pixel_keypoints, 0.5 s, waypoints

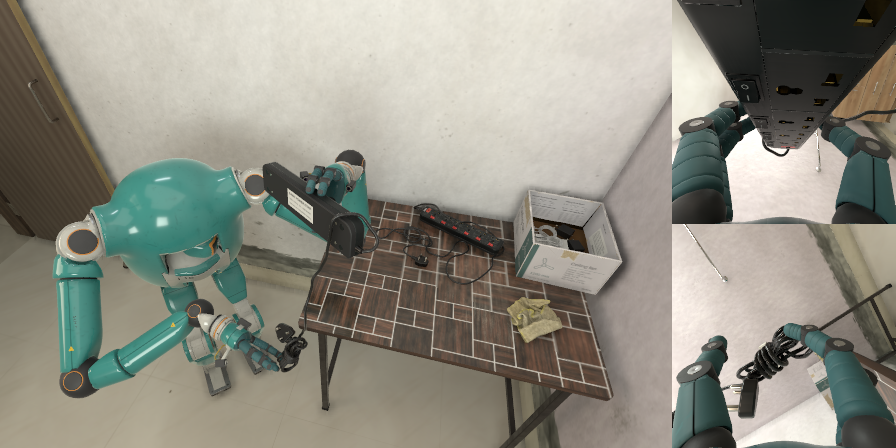R -148 336 889, 86 46 -21, 8 29 95, 81, tips 0 -74 145, 12 8 147, -12 40 147. L -36 -31 688, -30 48 -83, -4 86 51, 62, tips 0 42 145, 12 -37 146, -12 -37 147. Camera 972, 0 -73 -68

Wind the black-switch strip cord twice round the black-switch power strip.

R406674453451715487449700498i500500500m500501500 L499436499480496495480449505t500467492i500519496m500522495
